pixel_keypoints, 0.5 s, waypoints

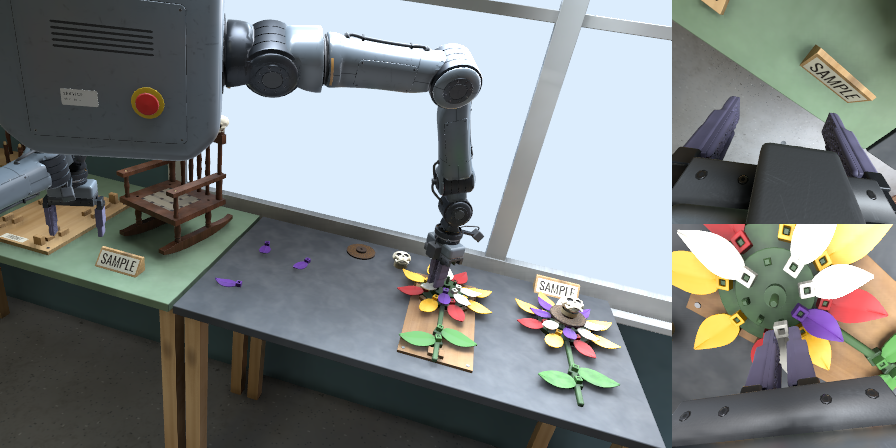R 260 147 1287, -13 89 44, 48 45 -75, 13. L -616 13 1178, -13 89 45, 98 3 21, 94. Base. Camera 739, 13 -89 -45

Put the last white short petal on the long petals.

R609524499595579497601587502 L237437500 B500500500
